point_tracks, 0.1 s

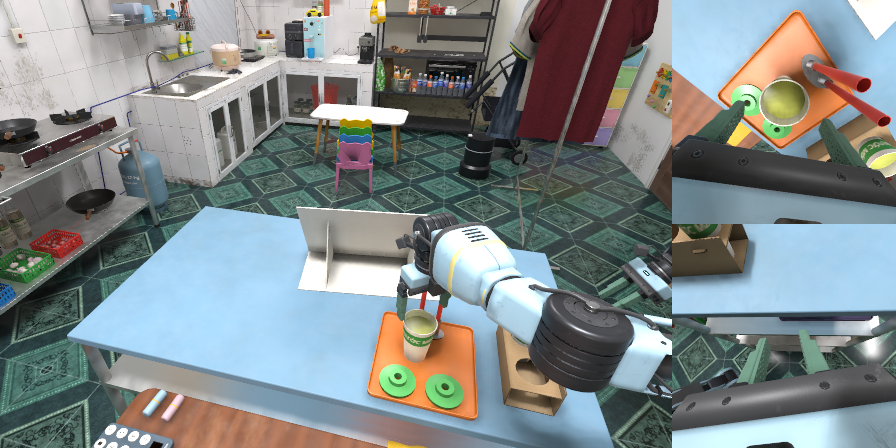R 727 203 1003, -67 62 42, 2 -54 84, 40. L 196 188 854, 0 83 55, 94 -19 29, 100. Base. Camera 1627, 0 -84 -54
0: (655.2, 274.1, 0.953)
1: (615.8, 307.7, 0.978)
2: (602.5, 291.6, 1.029)
10: (429.1, 265.4, 0.788)
11: (444.4, 299.7, 0.872)
12: (398.2, 313.5, 0.836)
base: (0.000, 0.000, 0.000)

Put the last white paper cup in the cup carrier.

0: (655.2, 274.1, 0.953)
1: (615.8, 307.8, 0.978)
2: (602.5, 291.6, 1.029)
10: (429.0, 268.2, 0.793)
11: (444.1, 302.1, 0.877)
12: (398.2, 315.9, 0.841)
